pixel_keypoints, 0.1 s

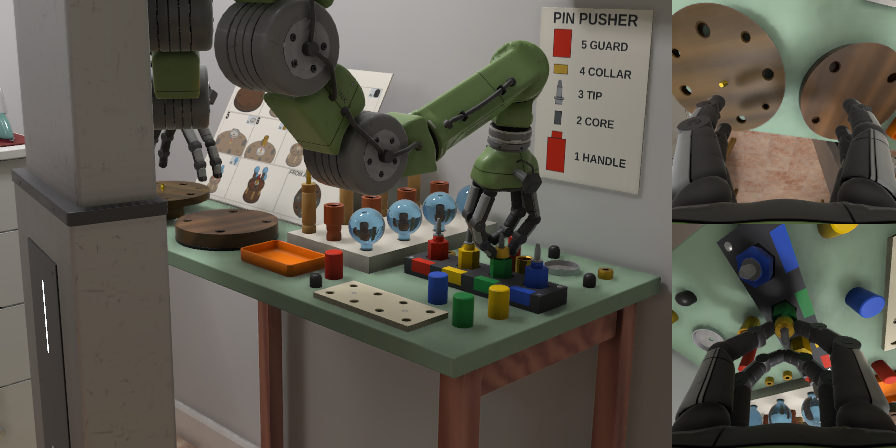R 236 27 1393, -4 92 39, -95 8 -30, 17, tips 18 -15 146, 18 17 147, -18 5 143, -18 -6 143. L -283 -103 1740, 0 97 25, 77 16 -62, 126, tips 18 74 147, 18 -74 147, -18 -74 147, -18 74 147. Base. Camera 448, 0 -97 -25

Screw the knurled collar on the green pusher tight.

R668411500669527497654527504t500516493i500476489m500487493r500513493 L343317500 B500500500
